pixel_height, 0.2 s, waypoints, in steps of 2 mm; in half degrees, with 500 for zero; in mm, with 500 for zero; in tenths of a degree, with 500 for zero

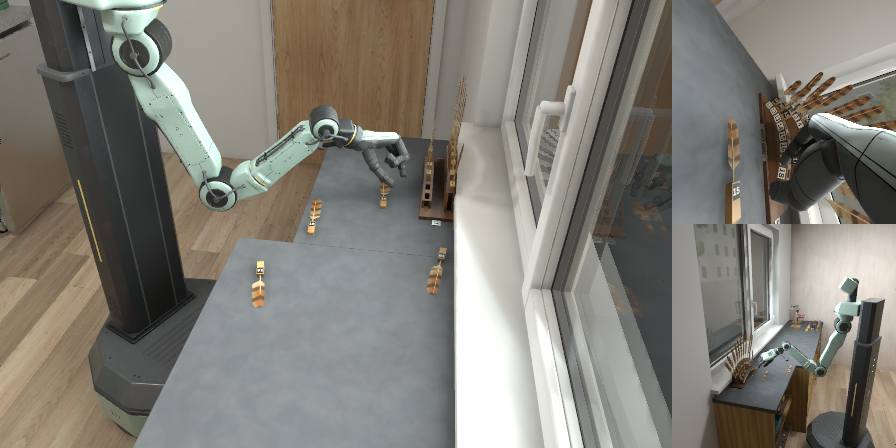R 168 804 1386, 50 82 -26, 71 -22 67, 15, tips 19 32 149, 21 81 150, 8 52 89, -13 48 80. Base. Camera 1643, 0 57 82, 100 -1 0

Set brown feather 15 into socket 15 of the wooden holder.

R391177416509530514499t500501500i500499500m500500500r500500500 B500500500
